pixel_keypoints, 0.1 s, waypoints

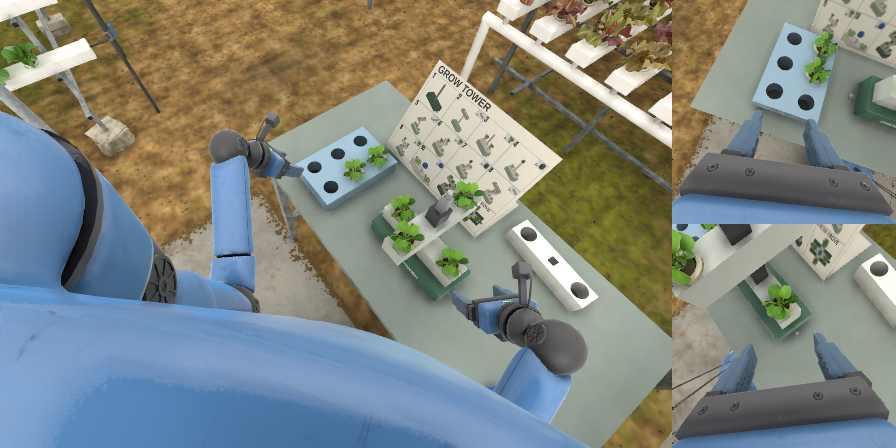R 297 151 690, -7 -10 99, 99 -12 6, 80. L -122 -157 863, 42 -3 91, 71 63 -31, 58. Base. Camera 891, 0 -44 -90

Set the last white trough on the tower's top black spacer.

R672637499615609499662600499 L425399502462423502443397502 B500489510
